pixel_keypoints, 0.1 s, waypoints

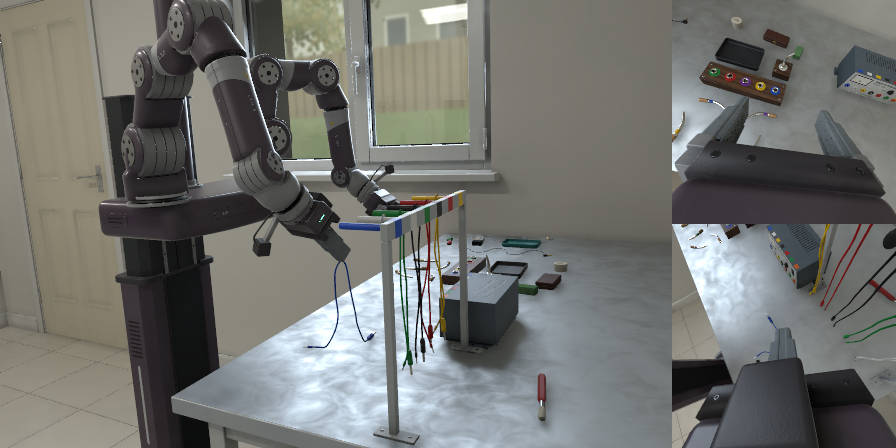R 8 49 1016, 58 59 57, 64 10 -76, 0. L 194 1 1537, 76 62 -22, -39 15 -91, 94. Base. Camera 1243, -6 -98 -18

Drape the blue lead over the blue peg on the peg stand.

R456465414496533418503536416 L536459501 B500500500
